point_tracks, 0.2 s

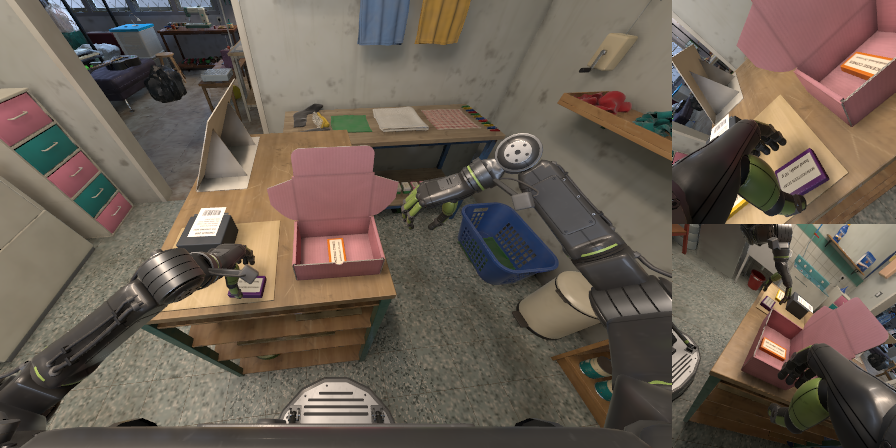R 208 1 542, -9 66 75, -99 -11 -2, 35, tips 15 21 124, 21 72 125, 4 72 125, -12 73 121, -27 75 109. L -225 129 549, 0 67 75, -2 74 -67, 74, tips 15 -3 124, 21 -92 125, 4 -91 125, -13 -92 122, -28 -93 107. Base. Head 0 48. Camera 563, 0 -67 -74
0: (443.3, 184.4, 0.453)
1: (432.0, 224.6, 0.543)
2: (409.5, 222.0, 0.542)
3: (0.015, 0.021, 0.124)
4: (0.021, 0.072, 0.125)
5: (0.004, 0.072, 0.125)
6: (-0.012, 0.073, 0.121)
7: (-0.027, 0.075, 0.109)
10: (225.2, 246.9, 0.460)
11: (237.2, 293.9, 0.518)
12: (248.5, 259.3, 0.581)
13: (0.015, -0.003, 0.124)
14: (0.021, -0.092, 0.125)
15: (0.004, -0.091, 0.125)
16: (-0.013, -0.092, 0.122)
17: (-0.028, -0.093, 0.107)
base: (0.000, 0.000, 0.000)
head: (0.000, 0.838)

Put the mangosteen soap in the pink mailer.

0: (443.4, 184.4, 0.453)
1: (431.9, 224.6, 0.543)
2: (409.7, 222.0, 0.542)
6: (-0.012, 0.073, 0.122)
10: (230.2, 254.4, 0.481)
11: (241.1, 299.0, 0.538)
12: (251.9, 264.7, 0.602)
13: (0.015, -0.002, 0.124)
15: (0.004, -0.092, 0.125)
16: (-0.013, -0.093, 0.121)
17: (-0.028, -0.094, 0.107)
